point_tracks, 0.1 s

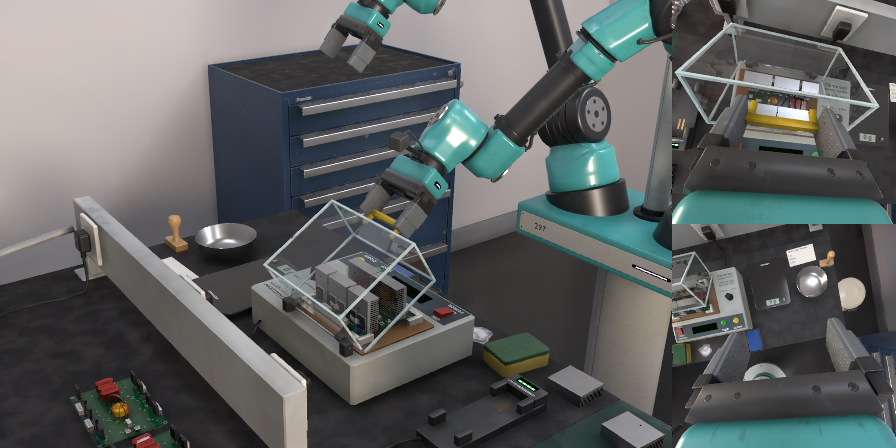R 14 -336 1589, -55 83 7, -53 -42 74, 94. L 84 -10 1309, -61 78 -12, -57 -33 75, 80. Camera 761, 0 -92 -40
0: (375.1, 4.0, 1.580)
1: (357.3, 62.7, 1.546)
2: (327.0, 47.9, 1.631)
10: (429.3, 160.5, 1.324)
11: (367.7, 207.4, 1.346)
12: (405.4, 226.7, 1.271)

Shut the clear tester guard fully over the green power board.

0: (375.2, 4.0, 1.579)
1: (357.4, 62.7, 1.546)
2: (327.1, 47.9, 1.631)
10: (440.3, 176.3, 1.351)
11: (380.5, 222.4, 1.373)
12: (416.5, 241.5, 1.300)
